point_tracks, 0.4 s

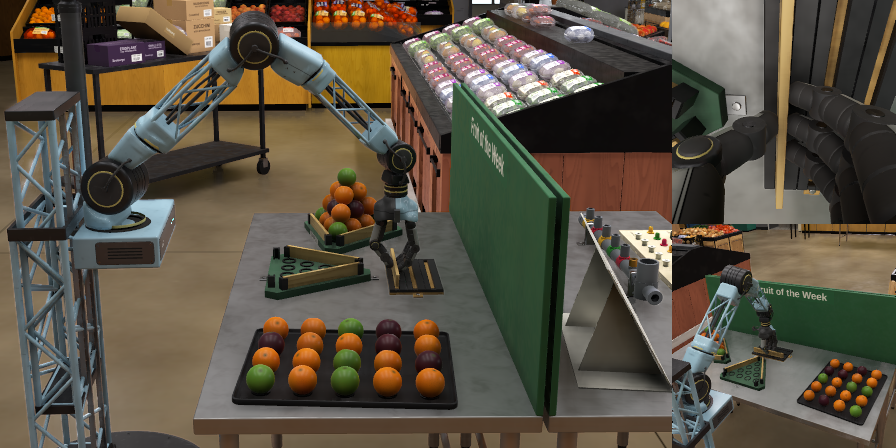R 154 94 2485, 1 96 28, 100 -1 0, 3, tips 0 -15 176, 30 10 179, 0 11 179, -30 11 178. Base. Camera 845, -1 -96 -28
0: (394.8, 214.8, 2.451)
1: (389.9, 259.2, 2.485)
2: (398.7, 259.2, 2.485)
3: (0.000, -0.015, 0.176)
4: (0.030, 0.010, 0.179)
5: (0.000, 0.011, 0.179)
6: (-0.030, 0.011, 0.178)
base: (0.000, 0.000, 0.000)

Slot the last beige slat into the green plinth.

0: (382.3, 193.2, 2.434)
1: (378.2, 238.2, 2.468)
2: (386.0, 238.1, 2.468)
3: (0.000, -0.001, 0.170)
4: (0.030, 0.001, 0.175)
5: (0.000, 0.002, 0.176)
6: (-0.030, 0.004, 0.175)
